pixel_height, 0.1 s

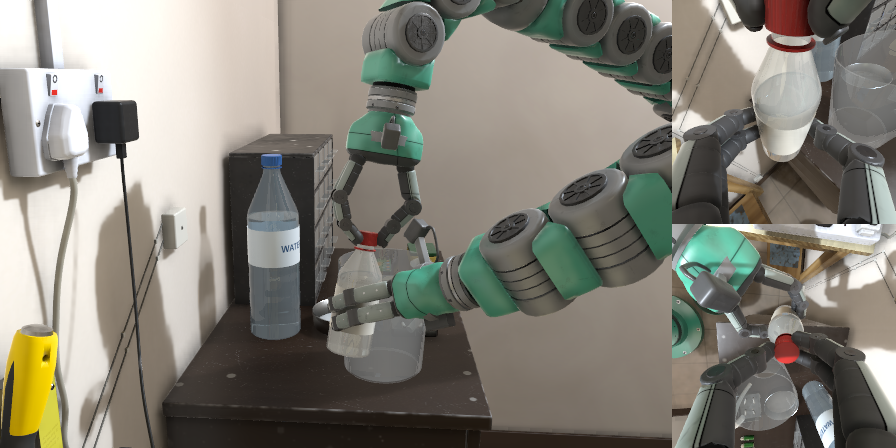R 42 187 726, -16 98 -15, -99 -17 -3, 16, tips 0 -16 145, 12 16 146, -12 18 146. L 28 284 706, -68 45 57, 71 22 67, 47, tips 0 32 145, 12 -32 146, -12 -31 146. Camera 435, 0 23 97, 100 0 0

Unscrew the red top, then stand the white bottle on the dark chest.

R369232249508448508486t500526486i500478490m500480492 L358313151500500500485t500472490i500522494m500523493
